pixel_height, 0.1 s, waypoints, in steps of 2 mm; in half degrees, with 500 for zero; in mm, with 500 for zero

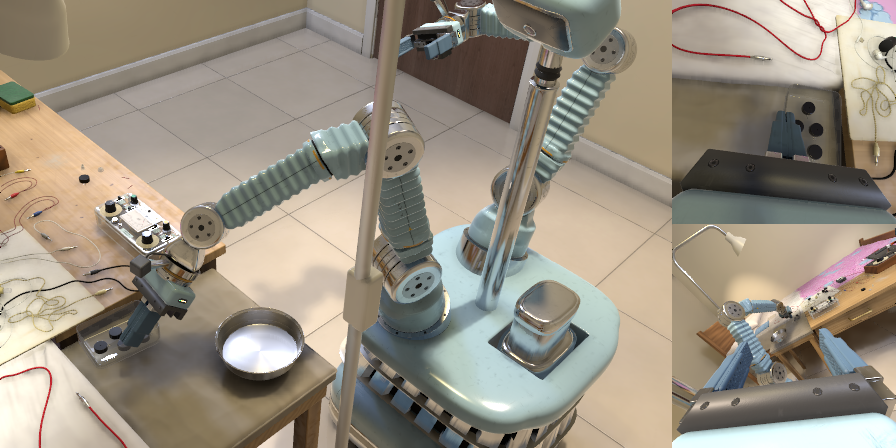R 204 679 1462, -66 7 -75, -67 39 63, 94. L -270 921 844, -51 75 -42, -63 0 78, 0. Camera 1568, 4 62 79, 100 -7 0

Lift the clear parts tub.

R410051445500500500500 L129322340500499500499
